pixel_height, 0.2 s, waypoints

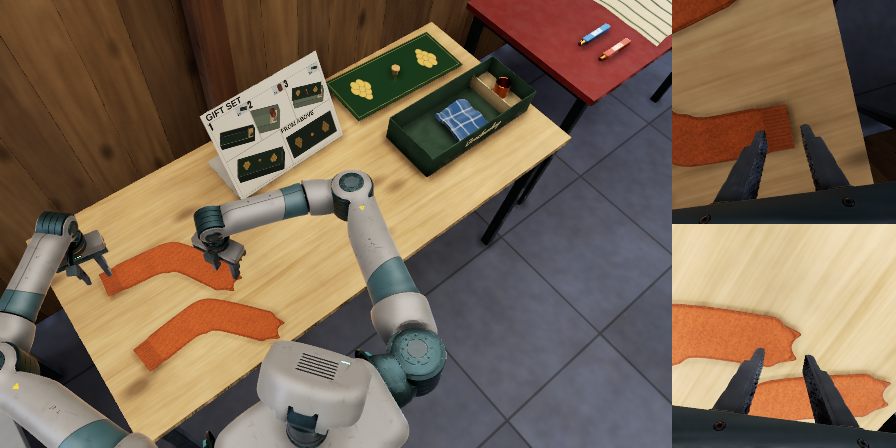R -246 1353 612, 0 100 0, 90 0 -43, 50. L -589 1346 585, 1 100 -1, -88 0 -48, 44. Base. Camera 1435, 4 87 49, 100 -4 0

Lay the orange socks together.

R226269082500499499500 L097272083502495501500 B500501500
